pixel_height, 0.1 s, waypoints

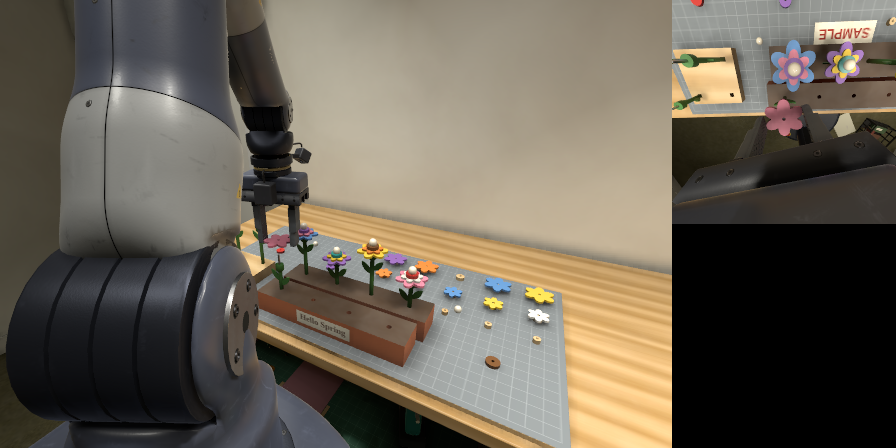R -110 261 554, 0 100 0, 96 0 -27, 52. Base. Camera 421, -1 39 92, 100 1 0

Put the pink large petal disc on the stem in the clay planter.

R277247140500500501494 B500500500
